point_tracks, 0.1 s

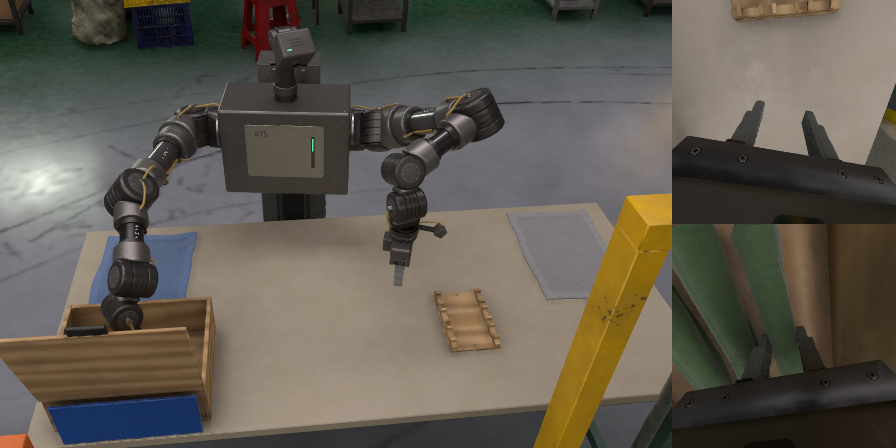R -454 372 1474, 1 88 47, 11 46 -88, 32. L 155 119 1571, -2 78 63, -19 62 -76, 50. Base. Camera 1259, 1 -78 -63
0: (127.7, 343.9, 1.418)
1: (138.2, 378.2, 1.496)
2: (134.5, 393.7, 1.451)
10: (402.5, 234.2, 1.495)
11: (396.8, 281.7, 1.544)
12: (400.1, 262.4, 1.597)
base: (0.000, 0.000, 0.000)

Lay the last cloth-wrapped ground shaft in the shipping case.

0: (127.9, 342.7, 1.417)
1: (137.0, 381.8, 1.481)
2: (135.6, 387.8, 1.463)
10: (402.8, 233.7, 1.496)
11: (397.1, 281.2, 1.544)
12: (400.3, 262.0, 1.598)
